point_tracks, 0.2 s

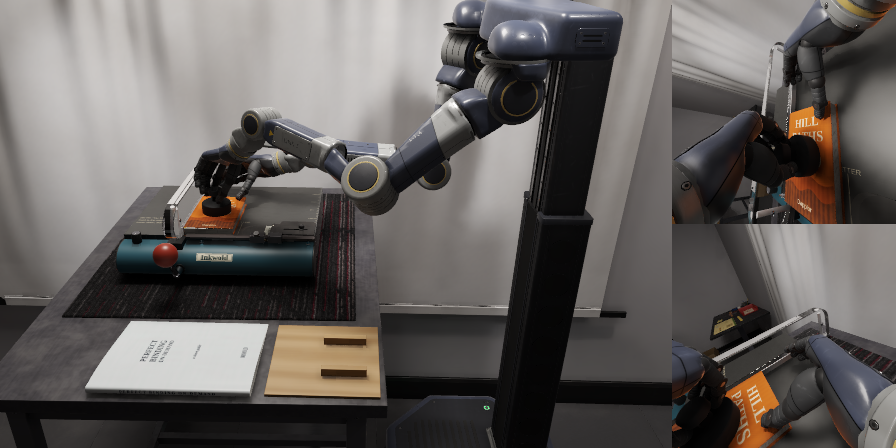R -273 -95 1497, -69 71 -16, -61 -45 65, 96, tips 15 -11 123, 21 106 124, 4 106 125, -13 107 122, -28 104 102. L -283 -70 1385, -37 90 23, 55 41 -73, 25, tips 15 -26 124, 21 -65 125, 4 -66 126, -12 -60 122, -28 -62 110. Base. Camera 690, 0 -90 -43
0: (260.8, 153.1, 1.516)
1: (238.8, 195.2, 1.459)
2: (216.4, 176.6, 1.534)
3: (0.015, -0.011, 0.123)
4: (0.021, 0.106, 0.124)
5: (0.004, 0.106, 0.125)
6: (-0.013, 0.107, 0.122)
7: (-0.028, 0.104, 0.102)
10: (231.3, 145.7, 1.358)
11: (218.5, 196.9, 1.368)
12: (210.9, 189.9, 1.401)
13: (0.015, -0.026, 0.124)
14: (0.021, -0.065, 0.125)
15: (0.004, -0.066, 0.126)
16: (-0.012, -0.060, 0.122)
17: (-0.028, -0.062, 0.110)
base: (0.000, 0.000, 0.000)

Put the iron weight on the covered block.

0: (260.9, 153.0, 1.515)
1: (238.8, 195.0, 1.459)
2: (216.5, 176.5, 1.534)
3: (0.014, -0.008, 0.123)
4: (0.021, 0.105, 0.125)
10: (231.3, 145.8, 1.358)
11: (220.4, 198.7, 1.361)
12: (209.3, 188.4, 1.409)
13: (0.015, -0.014, 0.124)
14: (0.021, -0.077, 0.125)
15: (0.004, -0.078, 0.125)
16: (-0.012, -0.073, 0.122)
17: (-0.028, -0.078, 0.110)
